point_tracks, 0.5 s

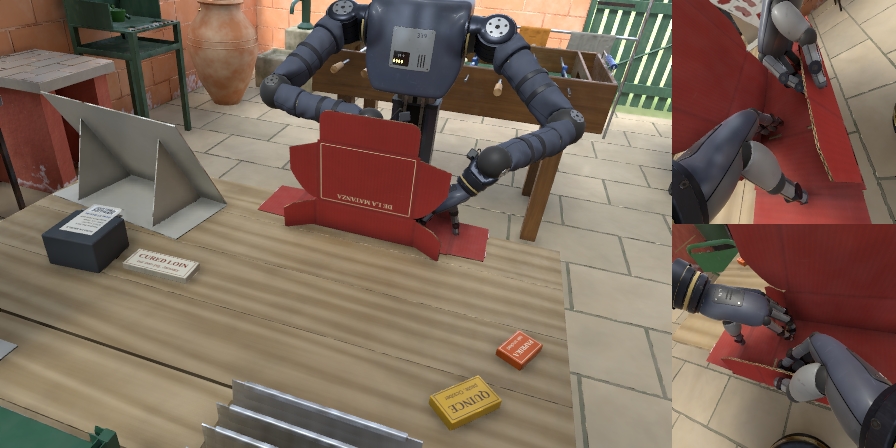R 195 -69 1263, 66 63 41, -30 72 -63, 0, tips 15 38 124, 22 51 124, 3 51 126, -13 52 121, -29 49 109. L 237 14 1204, -7 86 51, 100 6 4, 96, tips 15 12 123, 21 -106 124, 4 -107 126, -12 -107 121, -28 -104 102. Base. Camera 1422, 5 -85 -52
0: (381.5, 164.7, 1.214)
1: (411.2, 193.6, 1.269)
2: (409.7, 198.9, 1.256)
3: (0.015, 0.038, 0.124)
4: (0.022, 0.051, 0.124)
5: (0.003, 0.051, 0.126)
6: (-0.013, 0.052, 0.121)
7: (-0.029, 0.049, 0.109)
10: (440.0, 185.0, 1.143)
11: (454.5, 230.0, 1.206)
12: (407.9, 227.2, 1.202)
13: (0.015, 0.012, 0.123)
14: (0.021, -0.106, 0.124)
15: (0.004, -0.107, 0.126)
16: (-0.012, -0.107, 0.121)
17: (-0.028, -0.104, 0.102)
base: (0.000, 0.000, 0.000)

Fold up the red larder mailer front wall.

0: (386.3, 154.2, 1.254)
1: (412.3, 190.5, 1.286)
2: (411.0, 193.4, 1.269)
3: (0.015, 0.037, 0.124)
4: (0.023, 0.052, 0.125)
5: (0.003, 0.053, 0.126)
6: (-0.013, 0.053, 0.121)
7: (-0.028, 0.050, 0.109)
10: (439.2, 187.0, 1.146)
11: (454.7, 231.2, 1.210)
12: (408.1, 229.2, 1.207)
14: (0.021, -0.105, 0.125)
15: (0.006, -0.104, 0.127)
16: (-0.012, -0.106, 0.122)
17: (-0.028, -0.105, 0.102)
